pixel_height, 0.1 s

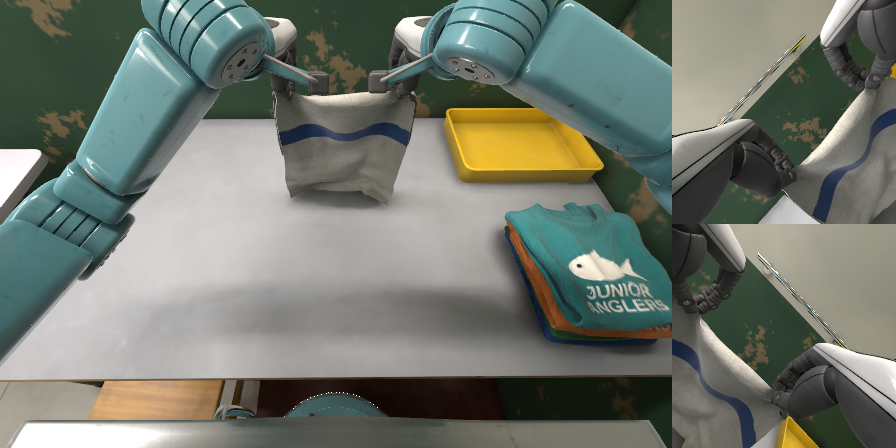R 98 257 418, 0 95 32, -10 -32 94, 0, tips 16 43 123, 23 55 125, 4 53 124. L -73 258 417, 0 95 32, -11 31 -94, 0, tips 16 -42 122, 18 -54 124, 4 -52 123. Base. Head 0 56. Camera 532, 0 83 56, 100 0 0

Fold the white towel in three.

R400104263496500500500t502520491i496484493m501494497 L287104262497500500500t503480491i501516493m500503498 B500500500 E500500
